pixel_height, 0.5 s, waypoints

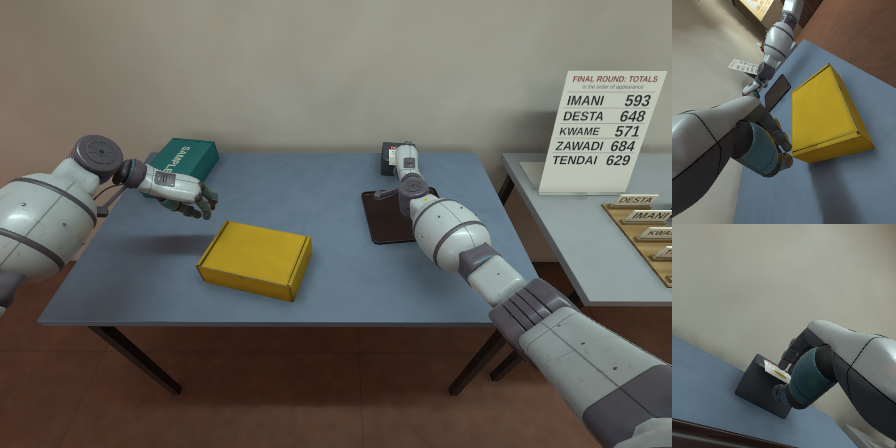R 219 665 902, 9 67 74, 6 -75 66, 29, tips 22 34 153, 30 83 155, 6 83 154. L -351 594 594, 8 95 30, -99 11 -9, 3, tips 22 -46 153, 30 -70 155, 6 -70 154. Base. Head -10 47. Camera 749, 0 73 68, 100 0 0

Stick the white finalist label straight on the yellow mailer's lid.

R399162084499499500492t500504500i500496500m500496500 L199211155500500500501t500501500i500500500m500500500 B500500500
